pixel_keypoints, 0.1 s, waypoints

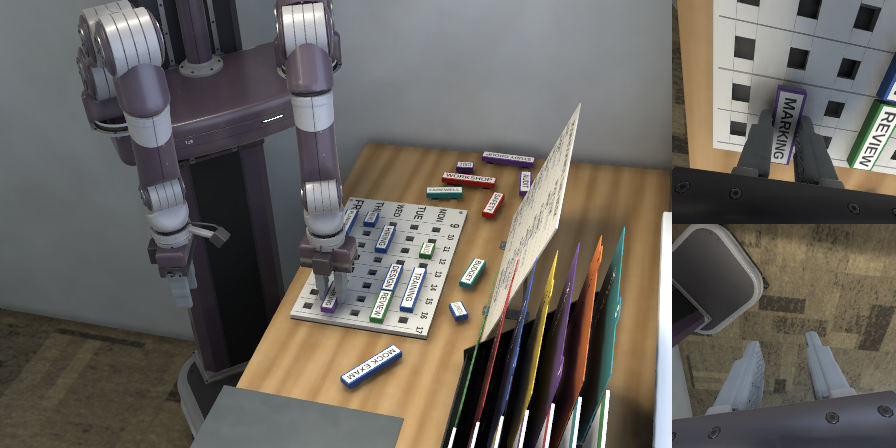R -272 123 1615, 8 80 59, -2 59 -81, 42. L -6 128 1664, 8 80 59, 95 11 -28, 24. Base. Camera 1106, -8 -80 -59

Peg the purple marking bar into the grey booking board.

R338521500353583500348616500 L490530504501606506491604502 B500500499
